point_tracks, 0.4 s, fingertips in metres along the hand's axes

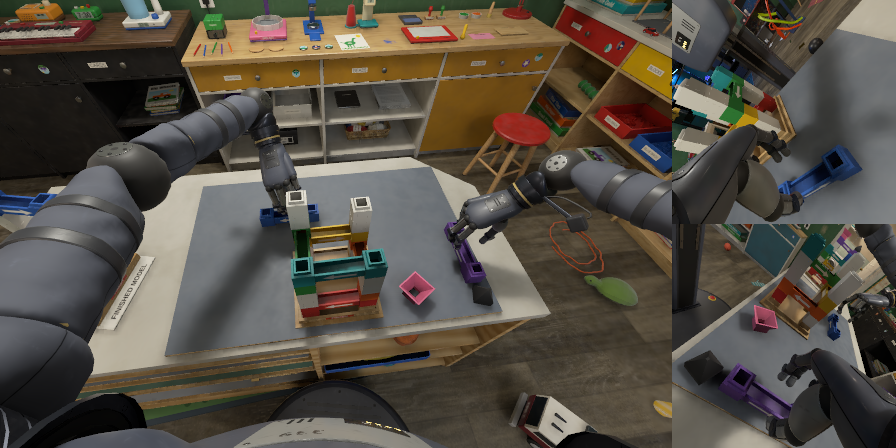R 316 40 647, 0 60 80, -99 8 -6, 48, tips 15 15 124, 24 78 125, 6 78 125, -10 40 66, -21 39 60. L -129 -61 693, 21 56 80, -19 -78 60, 48, tips 15 -15 124, 24 -79 126, 6 -78 125, -10 -40 66, -21 -39 60. Base. Head 4 53. Camera 610, 0 -60 -80
0: (492.7, 206.8, 0.551)
1: (483.4, 238.8, 0.649)
2: (455.4, 241.3, 0.645)
3 thumb: (0.015, 0.015, 0.124)
4 index: (0.024, 0.078, 0.125)
5 middle: (0.006, 0.078, 0.125)
6 ring: (-0.010, 0.040, 0.066)
7 little: (-0.021, 0.039, 0.060)
10: (264.2, 163.5, 0.597)
11: (282.8, 189.1, 0.713)
12: (285.0, 208.8, 0.672)
13 thumb: (0.015, -0.015, 0.124)
14 index: (0.024, -0.079, 0.126)
15 middle: (0.006, -0.078, 0.125)
16 ring: (-0.010, -0.040, 0.066)
17 little: (-0.021, -0.039, 0.060)
base: (0.000, 0.000, 0.000)
head: (0.068, 0.925)

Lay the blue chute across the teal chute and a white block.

0: (492.7, 206.8, 0.551)
1: (483.4, 238.8, 0.649)
2: (455.3, 241.3, 0.644)
5 middle: (0.006, 0.079, 0.125)
10: (263.5, 169.9, 0.616)
11: (282.4, 193.7, 0.732)
12: (282.9, 213.7, 0.691)
13 thumb: (0.014, -0.015, 0.124)
head: (0.065, 0.925)
